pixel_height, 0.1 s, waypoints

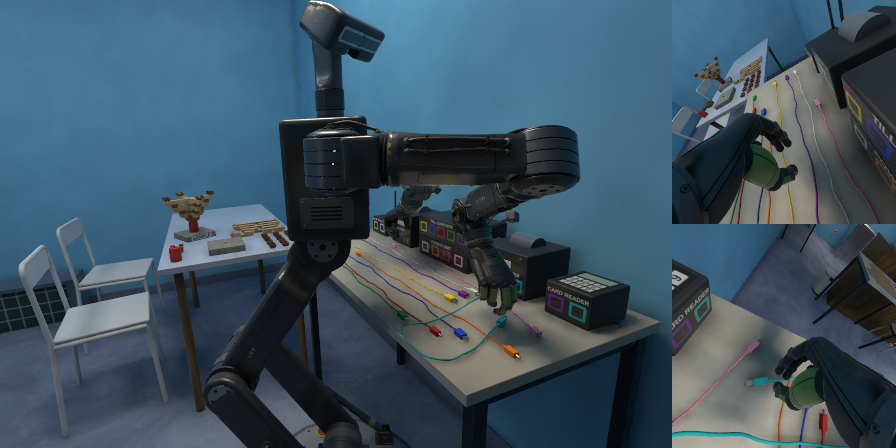R 343 385 735, 5 99 16, 19 15 -97, 10, tips 16 36 123, 24 61 125, 6 61 125, -10 40 65, -21 39 59. L 207 349 1194, 4 99 13, 56 8 -83, 27, tips 15 -26 124, 23 -68 125, 6 -68 125, -10 -40 66, -22 -39 59. Base. Camera 444, -1 24 97, 100 5 0

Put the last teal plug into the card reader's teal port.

R502308050515473507506t500496501i501502500m500502500r500500500l500500501 L399236095500500500501t500500500i501499500m500500500r500500500l500500499 B500500500
